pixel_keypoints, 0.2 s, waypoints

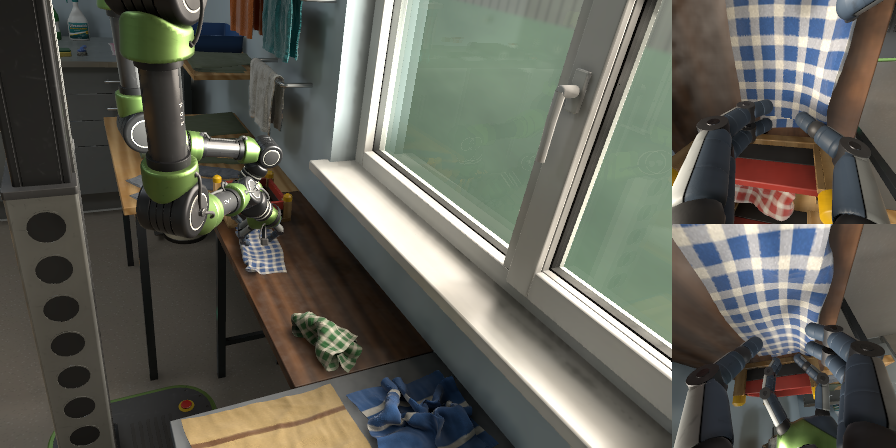R -220 41 1490, -26 50 82, -95 2 -31, 47, tips 0 -33 146, 12 31 146, -12 31 147. L -251 0 1583, 5 85 52, -96 19 -22, 25, tips 0 22 145, 12 -20 147, -12 -20 147. Base. Camera 822, 10 -87 -48

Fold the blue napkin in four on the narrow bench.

R428491503435523503408524502t500500500i500500500m500500500 L412447502410502502422498501t500499500i500501500m500500500 B500500500
